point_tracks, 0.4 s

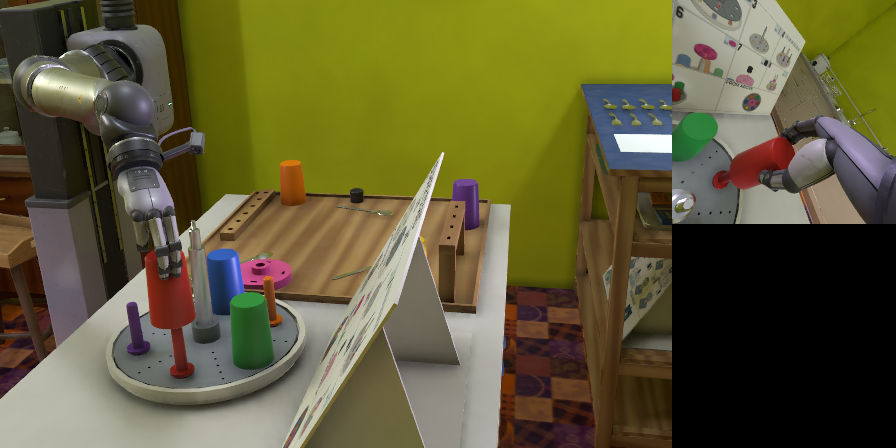R -201 46 885, 9 96 26, 34 21 -92, 41, tips 13 12 105, 20 65 106, 6 66 105, -8 36 47. Base. Camera 1336, -4 -93 -37
0: (150.1, 161.9, 0.854)
1: (162.0, 255.0, 0.913)
2: (168.8, 268.4, 0.857)
3: (0.013, 0.012, 0.105)
4: (0.020, 0.065, 0.106)
5: (0.006, 0.066, 0.105)
6: (-0.008, 0.036, 0.047)
base: (0.000, 0.000, 0.000)

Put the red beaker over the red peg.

0: (151.5, 169.5, 0.860)
1: (164.1, 263.2, 0.911)
2: (169.3, 273.6, 0.869)
3: (0.014, 0.023, 0.103)
4: (0.019, 0.060, 0.105)
5: (0.005, 0.059, 0.104)
